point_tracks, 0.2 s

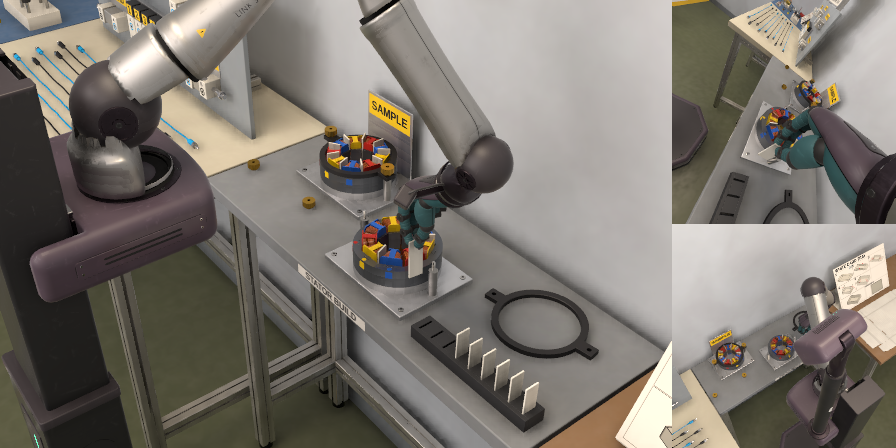R 124 22 1315, -1 77 63, -47 -56 68, 0, tips 15 41 125, 24 55 125, 6 55 125, -10 42 56, -22 42 51. Base. Camera 1806, -2 -81 -58
0: (421.3, 174.4, 1.239)
1: (419.3, 241.3, 1.309)
2: (412.4, 233.8, 1.322)
3: (0.015, 0.041, 0.125)
4: (0.024, 0.055, 0.125)
5: (0.006, 0.055, 0.125)
6: (-0.010, 0.042, 0.056)
7: (-0.022, 0.042, 0.051)
base: (0.000, 0.000, 0.000)

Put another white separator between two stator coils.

0: (391.9, 151.9, 1.292)
1: (391.3, 217.4, 1.361)
2: (386.1, 210.1, 1.375)
3: (0.016, 0.052, 0.120)
4: (0.022, 0.049, 0.124)
5: (0.006, 0.049, 0.122)
6: (-0.010, 0.042, 0.057)
